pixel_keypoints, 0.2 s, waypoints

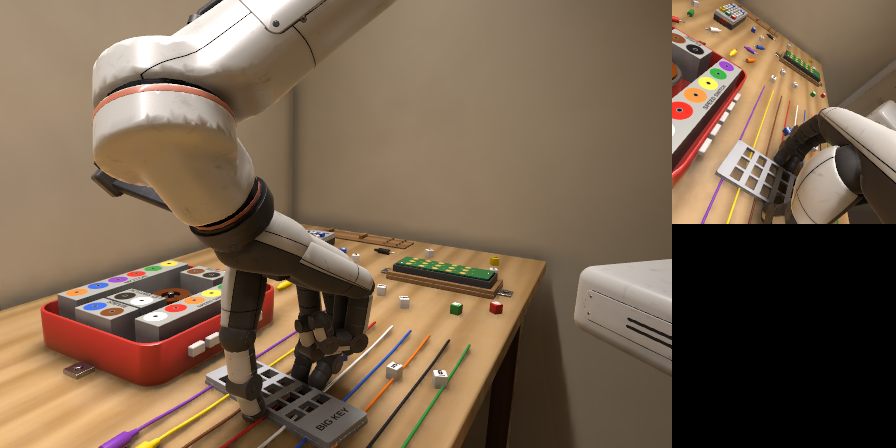R -49 157 494, -3 97 22, 64 -15 76, 55, tips 21 23 176, 34 100 178, 9 100 178, -14 57 93, -30 56 84. Base. Camera 281, 3 -98 -21

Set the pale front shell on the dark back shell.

R451565500430754515471718490t501509499i500498499m500497499r500500496l501501496 B500500500
